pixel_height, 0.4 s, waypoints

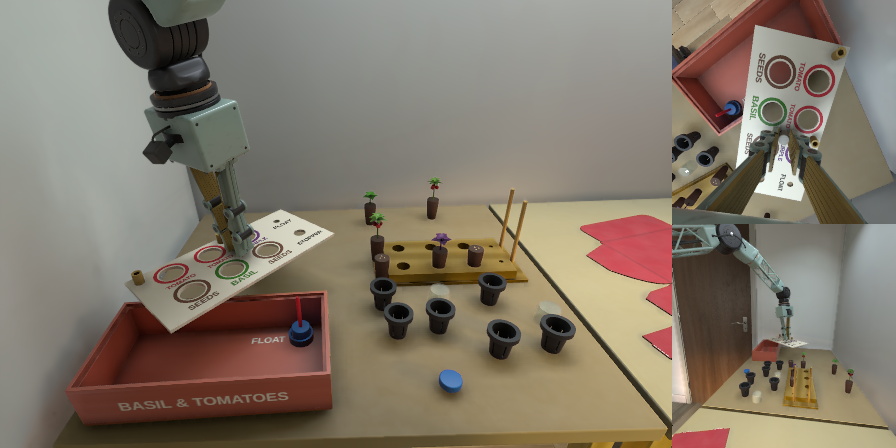R -189 335 563, 9 99 12, -78 -1 62, 19. Base. Camera 487, -2 48 88, 100 4 0

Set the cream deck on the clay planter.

R223262156499551500492 B500500500
